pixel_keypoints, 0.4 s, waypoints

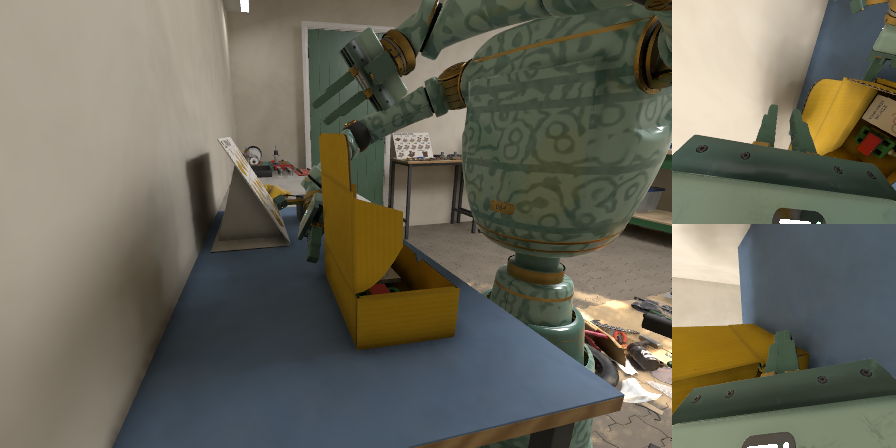R -45 61 647, -3 74 -67, -38 61 70, 0. L -16 -179 518, -79 62 0, 58 74 34, 19. Base. Camera 278, -1 -96 -27

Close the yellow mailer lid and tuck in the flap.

R480480500479540497475550503 L545258503492342503478310504 B500500500
